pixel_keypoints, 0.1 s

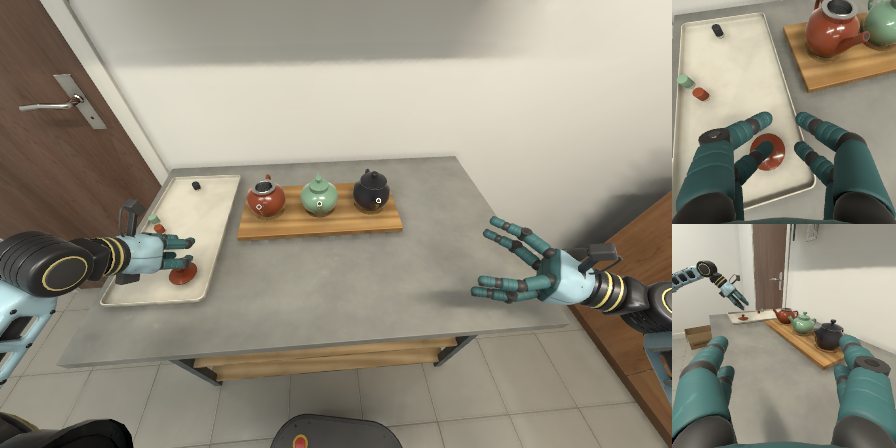R 267 55 441, -88 -30 37, 47 -71 53, 112, tips 19 -66 131, 19 66 131, -19 66 131, -19 -66 131. L -329 51 533, 14 1 99, 98 14 -14, 23, tips 19 19 131, 19 -20 131, -19 -20 131, -19 20 131. Base. Camera 530, 0 -67 -74

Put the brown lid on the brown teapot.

R735585501645593501656505501 L277558520341548518326545515t500500500i500500500m500500500r500500500 B500500500
